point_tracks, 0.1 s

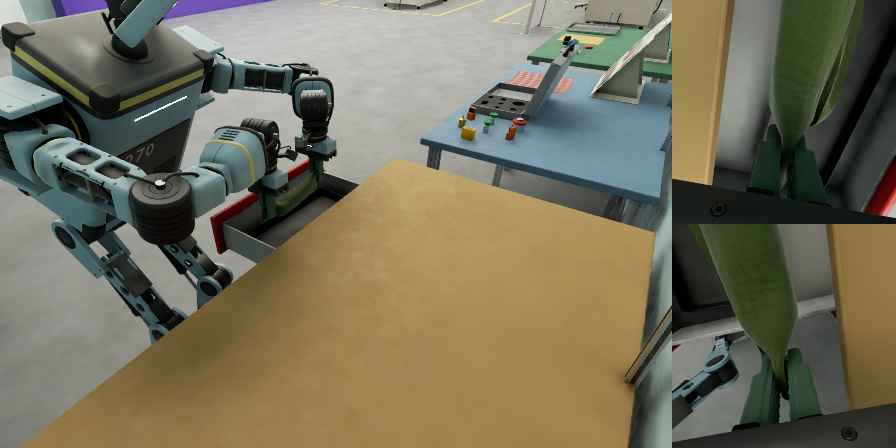R -171 -30 1049, 1 82 57, 82 32 -47, 9. L -56 -136 1194, 1 81 58, -82 -33 47, 7. Base. Camera 1438, -1 -81 -58
0: (262.6, 168.8, 0.980)
1: (263.4, 209.3, 1.056)
2: (271.9, 212.8, 1.042)
10: (314.2, 137.1, 1.124)
11: (312.0, 174.6, 1.200)
12: (319.5, 177.2, 1.187)
base: (0.000, 0.000, 0.000)

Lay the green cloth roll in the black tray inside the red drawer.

0: (270.5, 158.5, 1.028)
1: (271.0, 197.9, 1.104)
2: (279.0, 201.0, 1.091)
10: (319.6, 129.4, 1.172)
11: (317.3, 166.0, 1.248)
12: (324.2, 168.2, 1.236)
